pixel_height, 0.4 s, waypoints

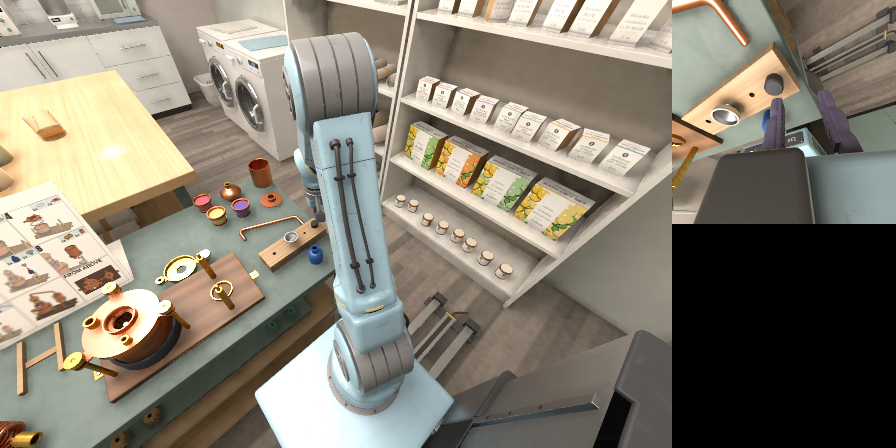R -56 558 532, 0 100 0, 93 0 38, 34. Base. Camera 643, 0 75 66, 100 0 0

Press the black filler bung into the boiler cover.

R310218076500465500500
